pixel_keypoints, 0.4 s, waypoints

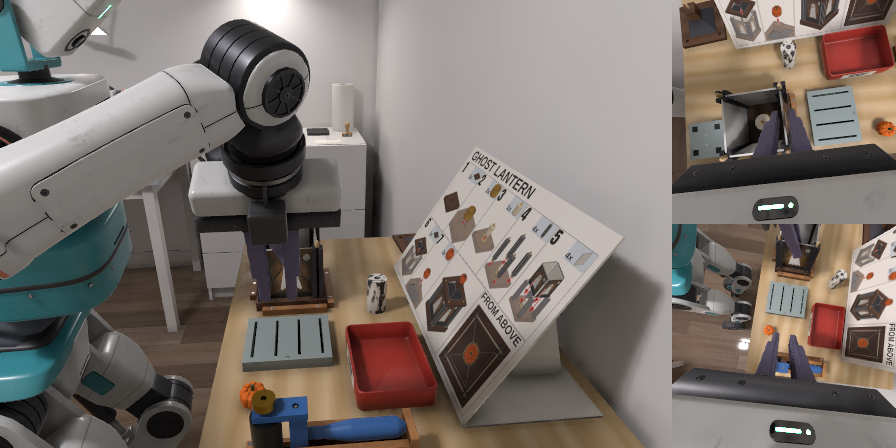R -66 71 505, -3 69 72, 100 -4 9, 18. L -83 60 790, 43 81 40, 10 39 -91, 18. Camera 469, 0 -92 -40

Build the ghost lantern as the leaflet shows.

R434480500425593500458590500 L419459496453551496453536497
